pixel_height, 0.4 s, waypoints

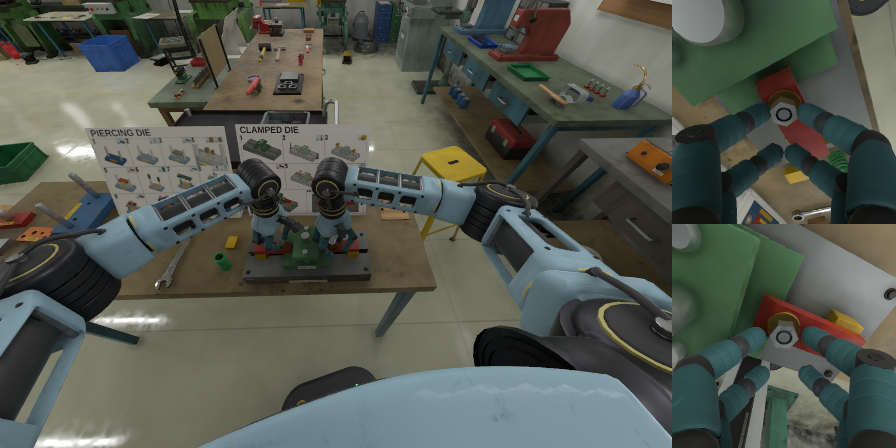R -2 518 327, 4 100 -8, 90 0 43, 27, tips 19 -22 131, 19 22 131, -19 20 131, -19 -20 131. L -170 518 349, -8 100 3, -44 0 -90, 19, tips 19 18 130, 19 -18 130, -19 -8 127, -19 8 127. Base. Camera 624, 0 79 61, 100 0 0

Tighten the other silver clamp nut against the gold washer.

R334245106500500500499t500500500i500500500m500501500r500500500 L272242105501421500505t500502501i500498501m500489503r500510503 B500500500
